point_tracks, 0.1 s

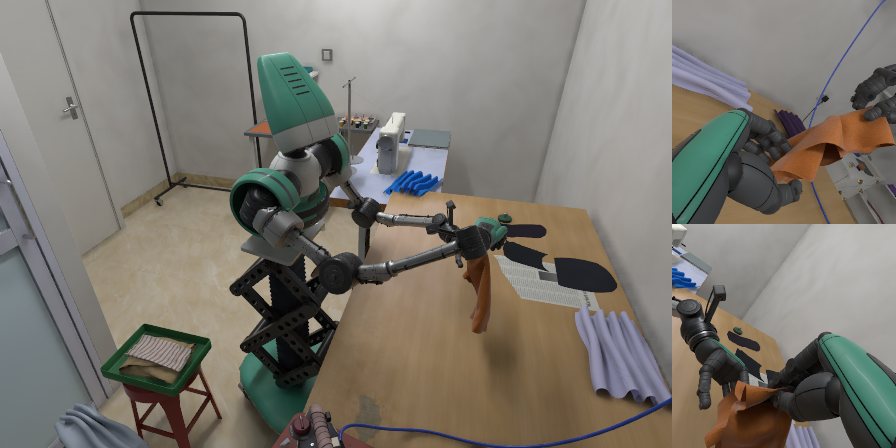R 391 56 1106, 29 53 80, 48 -80 35, 0, tips 14 39 125, 25 48 125, 3 50 127, -13 47 122, -27 49 109. L 390 122 1212, -35 59 -73, -94 -18 30, 31, tips 15 -24 124, 21 -70 126, 4 -71 125, -13 -71 122, -28 -73 109. Base. Camera 1731, -1 -86 -51
0: (480.6, 220.0, 1.010)
1: (479.9, 247.0, 1.102)
2: (482.5, 240.8, 1.109)
3: (0.014, 0.039, 0.125)
4: (0.025, 0.048, 0.125)
5: (0.003, 0.050, 0.127)
6: (-0.013, 0.047, 0.122)
7: (-0.027, 0.049, 0.109)
10: (472.2, 239.4, 1.299)
11: (459.0, 263.0, 1.219)
12: (477.1, 266.6, 1.204)
13: (0.015, -0.024, 0.124)
14: (0.021, -0.070, 0.126)
15: (0.004, -0.071, 0.125)
16: (-0.013, -0.071, 0.122)
17: (-0.028, -0.073, 0.109)
base: (0.000, 0.000, 0.000)

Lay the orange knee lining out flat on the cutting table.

0: (480.6, 219.9, 1.010)
1: (479.8, 246.9, 1.102)
2: (482.5, 240.7, 1.109)
3: (0.018, 0.064, 0.115)
4: (0.020, 0.037, 0.120)
5: (0.005, 0.041, 0.122)
10: (472.7, 239.2, 1.299)
11: (461.0, 263.1, 1.218)
12: (476.0, 266.1, 1.205)
13: (0.015, -0.028, 0.124)
14: (0.021, -0.064, 0.126)
15: (0.004, -0.065, 0.125)
16: (-0.013, -0.066, 0.122)
17: (-0.027, -0.068, 0.109)
